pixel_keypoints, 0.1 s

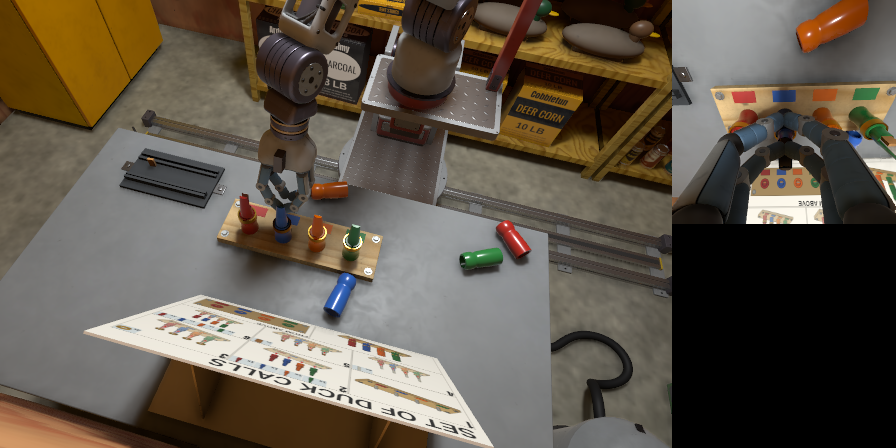R -93 -45 752, -12 69 72, 96 26 -8, 0, tips 18 -6 147, 18 6 147, -18 6 144, -18 -5 144. Camera 1583, 6 -53 -85

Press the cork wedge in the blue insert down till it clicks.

R452399527445472528455476528t500503498i500493497m500494500r500504500
